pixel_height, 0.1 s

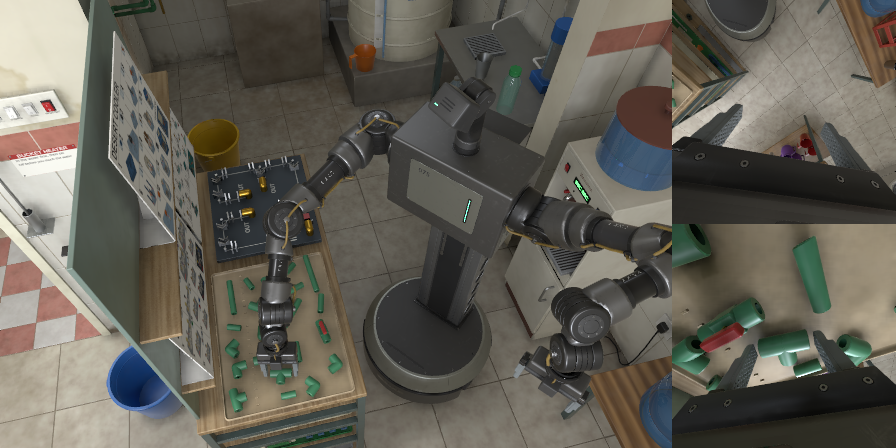R -216 1522 564, 0 98 -21, 100 0 0, 79. L 412 1150 380, 0 100 0, 78 0 -63, 110. Camera 1549, -3 81 59, 100 3 0

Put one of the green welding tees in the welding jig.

R280371027500500500473 L543388399
